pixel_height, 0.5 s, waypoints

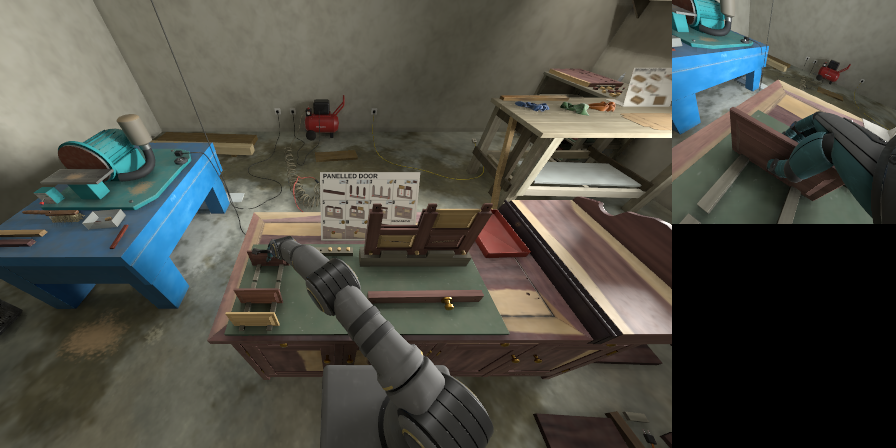R -260 736 554, -45 89 -8, -6 6 100, 15, tips 13 27 104, 19 55 104, 4 54 102. Base. Head 0 45. Camera 806, 0 71 71, 100 0 0

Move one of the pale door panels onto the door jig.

R268256070500500500513t500492500i501504501m501505502 B500500500
